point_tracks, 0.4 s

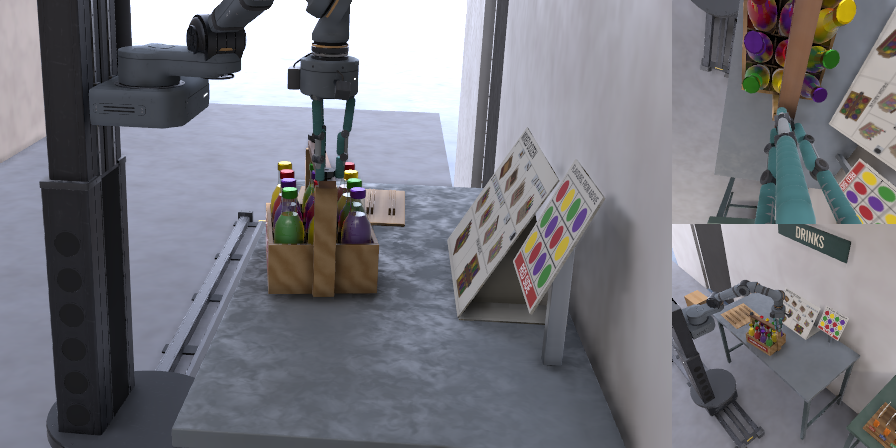R -16 -96 1647, -3 95 32, 54 -25 81, 29. Base. Camera 660, 3 -95 -31
0: (327.7, 102.3, 1.609)
1: (318.4, 172.0, 1.628)
2: (333.4, 166.2, 1.667)
base: (0.000, 0.000, 0.000)

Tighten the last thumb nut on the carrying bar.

0: (328.1, 102.3, 1.610)
1: (313.8, 173.7, 1.616)
2: (338.6, 164.4, 1.680)
